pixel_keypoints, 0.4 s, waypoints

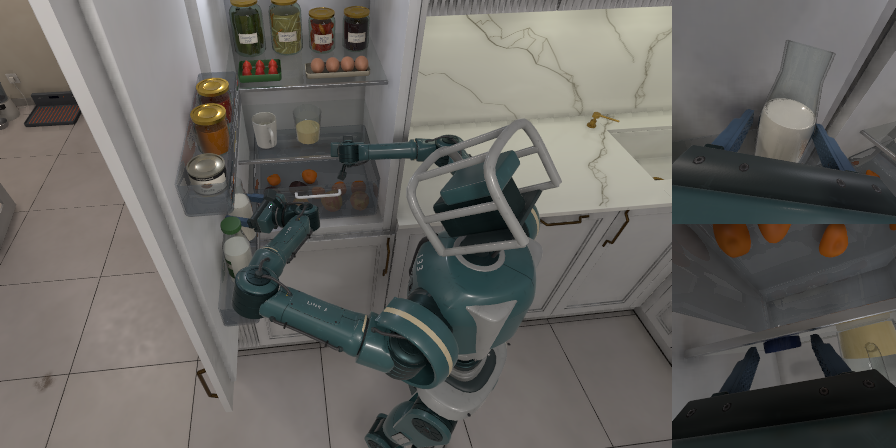R 38 -272 1520, 0 -27 96, -100 0 0, 72. L -264 -43 1180, -92 -14 37, 36 -67 65, 81. Camera 1145, 0 -69 -72

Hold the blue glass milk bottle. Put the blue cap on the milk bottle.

R511389500516383500504383500 L441483500407466485398483515
